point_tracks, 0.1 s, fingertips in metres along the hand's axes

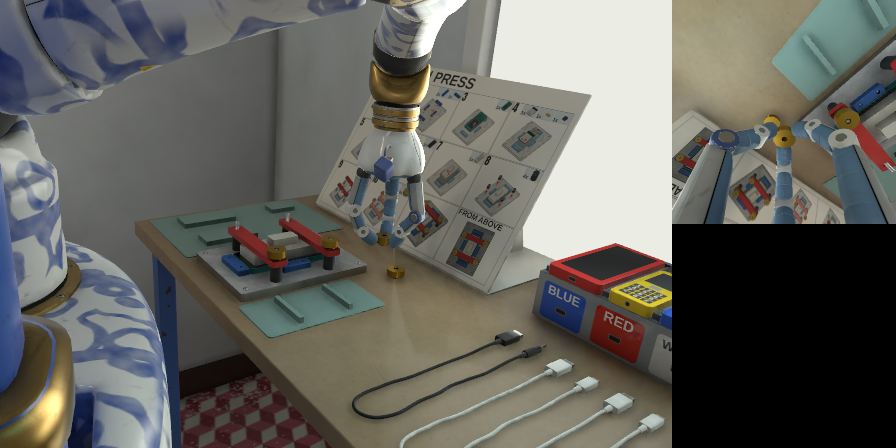R 67 14 820, -6 94 35, -75 -27 61, 20, tips 0 -17 146, 16 9 146, -16 9 146. Base. Camera 359, 6 -94 -35
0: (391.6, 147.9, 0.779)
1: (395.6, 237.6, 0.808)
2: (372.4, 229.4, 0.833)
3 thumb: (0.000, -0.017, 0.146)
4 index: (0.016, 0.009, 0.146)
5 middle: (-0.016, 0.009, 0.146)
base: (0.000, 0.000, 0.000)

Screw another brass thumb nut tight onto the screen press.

0: (372.5, 139.7, 0.792)
1: (374.2, 225.8, 0.830)
2: (356.8, 222.8, 0.837)
3 thumb: (0.000, -0.009, 0.143)
4 index: (0.007, 0.004, 0.142)
5 middle: (-0.006, 0.003, 0.141)
